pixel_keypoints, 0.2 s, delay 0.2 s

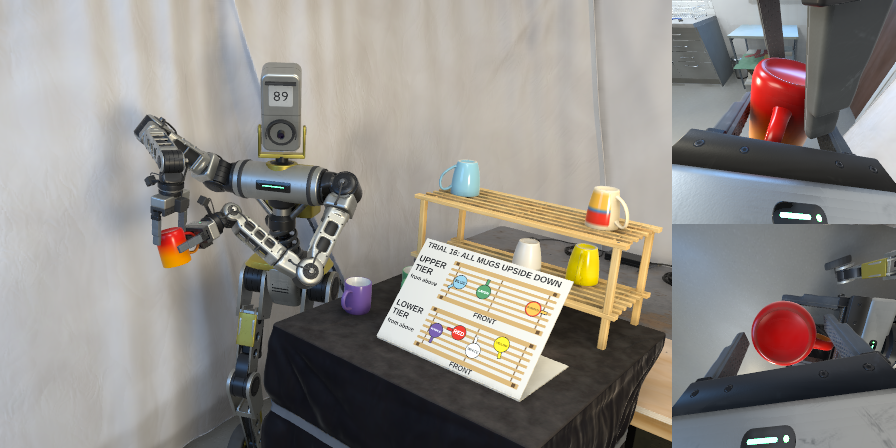R -457 29 1814, -11 93 36, 39 -29 87, 100. L -448 65 1824, -64 43 -63, -71 -1 71, 77. Base. Camera 784, 3 -96 -29

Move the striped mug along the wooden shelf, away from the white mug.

R333425489319497487345479489 L372502499332530493347531502 B500500500
